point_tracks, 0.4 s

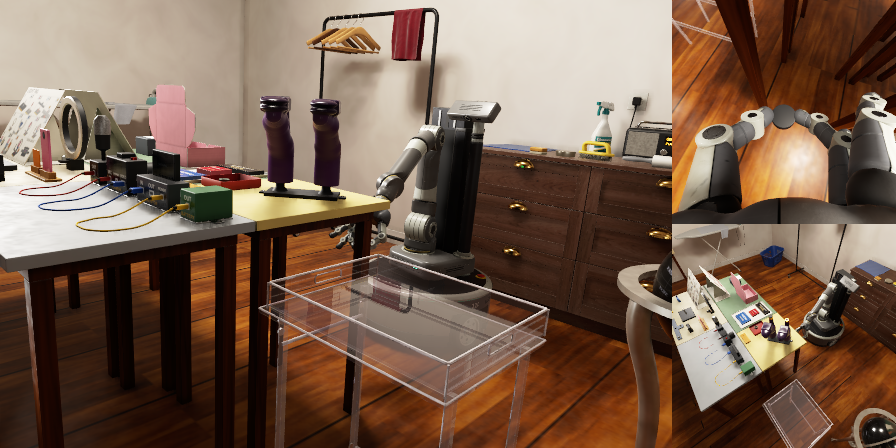R 89 75 1846, -41 79 -46, -87 -19 45, 26, tips 0 -26 174, 30 106 172, 0 23 177, -30 94 176. Base. Camera 1017, 6 -97 -23
0: (373.3, 217.5, 1.901)
1: (366.2, 245.7, 1.836)
2: (354.6, 243.0, 1.856)
3: (0.000, -0.026, 0.174)
4: (0.030, 0.106, 0.172)
5: (0.000, 0.023, 0.177)
6: (-0.030, 0.094, 0.176)
base: (0.000, 0.000, 0.000)

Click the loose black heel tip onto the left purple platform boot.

0: (374.2, 205.6, 1.890)
1: (365.2, 233.0, 1.829)
2: (357.3, 231.3, 1.843)
3: (0.000, 0.006, 0.159)
4: (0.030, 0.109, 0.169)
5: (0.000, -0.025, 0.149)
